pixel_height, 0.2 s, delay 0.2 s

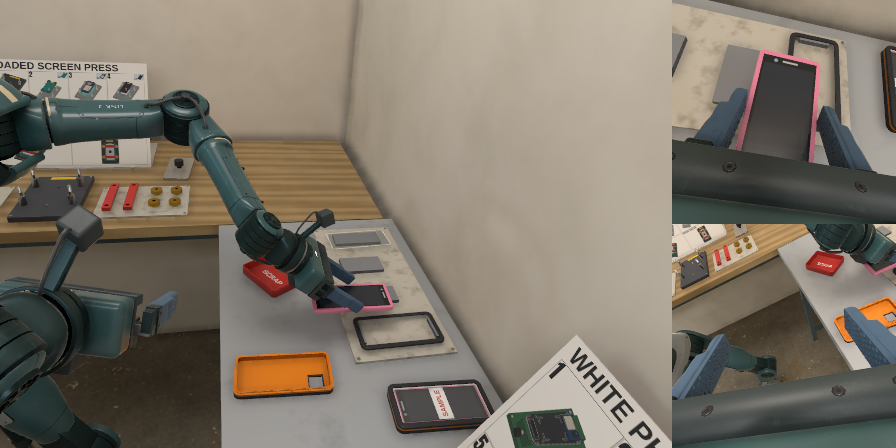R -210 342 398, -2 48 88, 100 8 -2, 110. L 72 550 692, 78 61 13, 16 1 -99, 69. Camera 625, 4 51 86, 100 -8 0

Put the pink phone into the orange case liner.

R110294283 L309319072500502500490
